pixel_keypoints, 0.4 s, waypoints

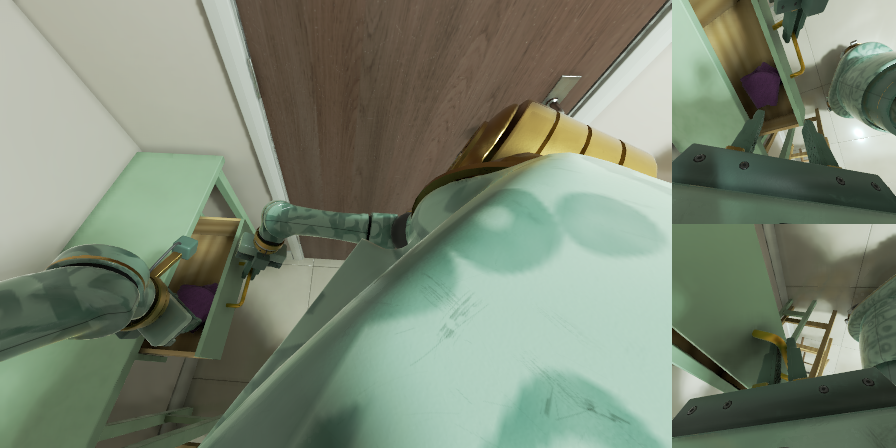R -232 133 635, -52 70 49, 84 33 43, 10. L -273 153 420, -17 42 89, 76 63 -16, 54. Base. Camera 1347, 0 -54 -84

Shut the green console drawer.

R402527506383569511391571504 L271636379338671407307619413 B500500500
